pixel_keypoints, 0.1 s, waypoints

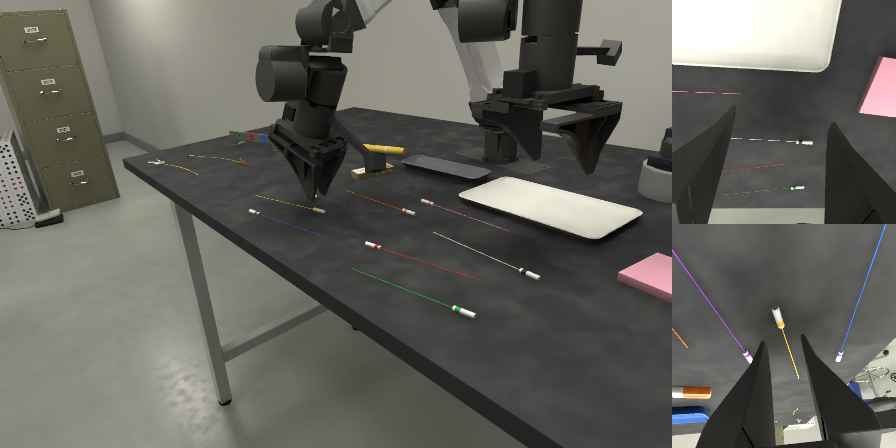R -29 -53 743, -26 74 62, -62 36 -70, 28. L 280 -82 574, 8 91 40, 45 33 -83, 75. Camera 1142, -8 -91 -41

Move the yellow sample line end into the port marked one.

R504366515493454512475468512
